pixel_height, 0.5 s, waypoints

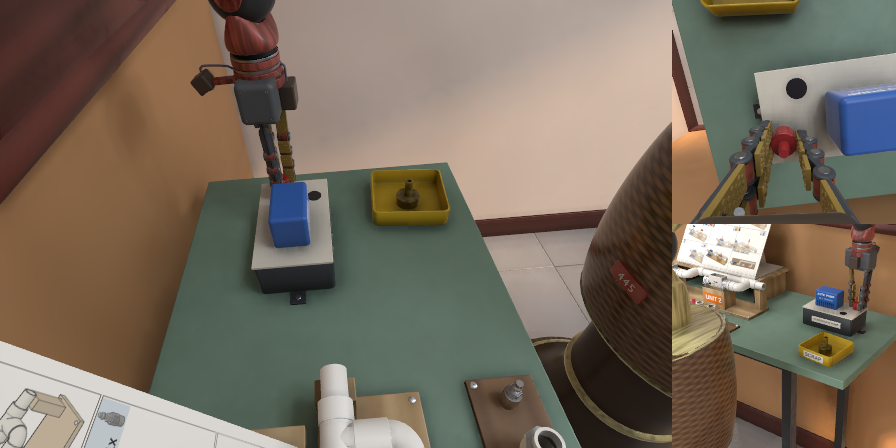R -114 380 504, 0 100 0, -3 0 -100, 26. Camera 474, -4 70 71, 100 5 0

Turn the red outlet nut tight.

R279177094500500500511
